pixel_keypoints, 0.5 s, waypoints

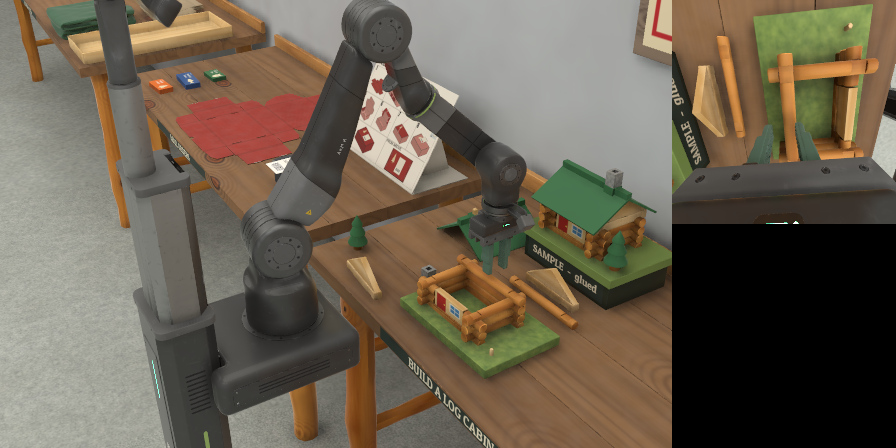R 328 84 1658, 4 86 50, -86 28 -42, 30. Base. Camera 1036, -4 -86 -50

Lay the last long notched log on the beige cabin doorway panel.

R701486509706555508688566509 B500500500
